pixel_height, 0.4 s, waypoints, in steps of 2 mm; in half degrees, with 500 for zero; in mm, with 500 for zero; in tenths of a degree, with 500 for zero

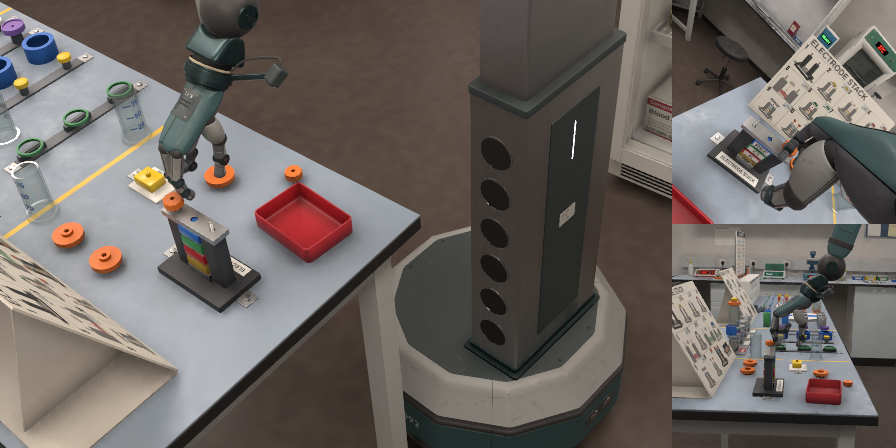R -269 838 975, 0 100 0, -70 0 -72, 27, tips 15 15 124, 17 69 124, 6 44 74. Base. Camera 1826, -7 69 72, 99 10 0

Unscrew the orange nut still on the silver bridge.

R178184493500501499509t500500500i496518500m500500499 B500500499
